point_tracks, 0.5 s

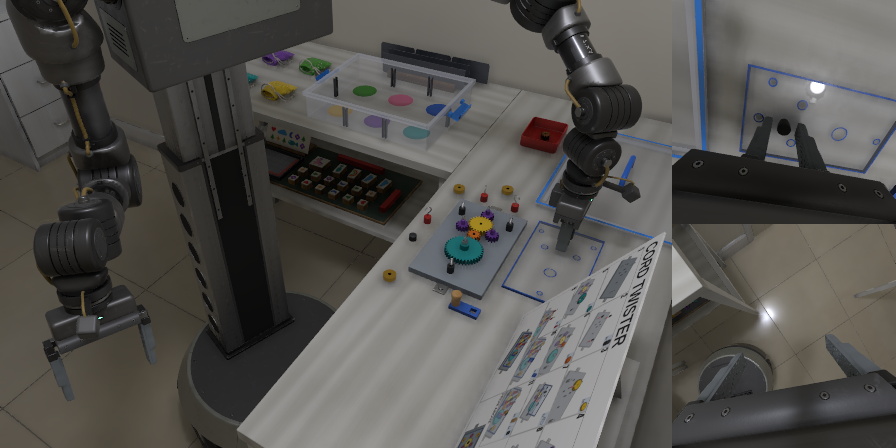R -333 219 841, 8 90 42, -81 30 -50, 110. L 453 30 1123, 4 77 64, -55 55 -63, 33. Base. Camera 789, -4 -77 -64
0: (88.6, 302.5, 0.790)
1: (152.3, 352.6, 0.874)
2: (63.5, 391.0, 0.808)
10: (578.5, 189.1, 1.046)
11: (560.3, 245.8, 1.107)
12: (568.2, 230.6, 1.139)
base: (0.000, 0.000, 0.000)

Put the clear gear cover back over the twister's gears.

0: (88.5, 302.4, 0.790)
1: (152.3, 352.5, 0.874)
2: (63.6, 390.9, 0.808)
10: (578.0, 191.9, 1.050)
11: (559.9, 248.3, 1.110)
12: (567.8, 233.2, 1.143)
